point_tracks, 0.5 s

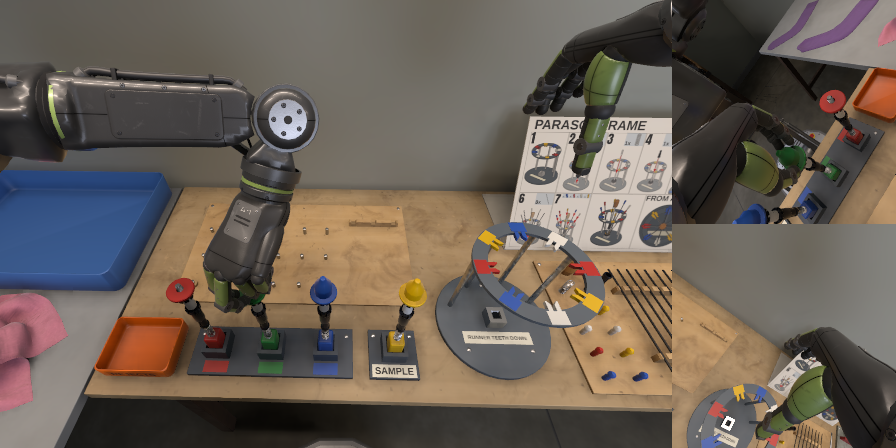R 251 -106 368, 0 66 75, 0 -75 66, 96, tips 15 -12 123, 21 106 124, 4 106 125, -13 107 122, -28 104 102. L -118 80 434, 0 66 75, 47 -66 58, 27, tips 15 -25 124, 24 -67 126, 6 -67 125, -9 -40 60, -22 -39 54. Base. Head 0 49. Camera 619, 0 -66 -75
0: (627.5, 7.4, 0.278)
1: (581.5, 161.7, 0.330)
2: (535.0, 103.9, 0.406)
3: (0.015, -0.012, 0.123)
4: (0.021, 0.106, 0.124)
5: (0.004, 0.106, 0.125)
6: (-0.013, 0.107, 0.122)
7: (-0.028, 0.104, 0.102)
10: (224.2, 224.2, 0.344)
11: (258.0, 269.5, 0.448)
12: (236.0, 296.3, 0.421)
13: (0.015, -0.025, 0.124)
14: (0.024, -0.067, 0.126)
15: (0.006, -0.067, 0.125)
16: (-0.009, -0.040, 0.060)
17: (-0.022, -0.039, 0.054)
base: (0.000, 0.000, 0.000)
head: (-0.001, 0.850)

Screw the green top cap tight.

0: (628.6, 7.9, 0.278)
1: (582.5, 162.0, 0.330)
2: (535.9, 104.2, 0.406)
10: (226.2, 222.6, 0.342)
11: (250.4, 265.8, 0.449)
12: (246.1, 298.7, 0.416)
13: (0.015, -0.024, 0.124)
14: (0.024, -0.070, 0.126)
15: (0.006, -0.070, 0.125)
16: (-0.010, -0.040, 0.065)
17: (-0.022, -0.040, 0.058)
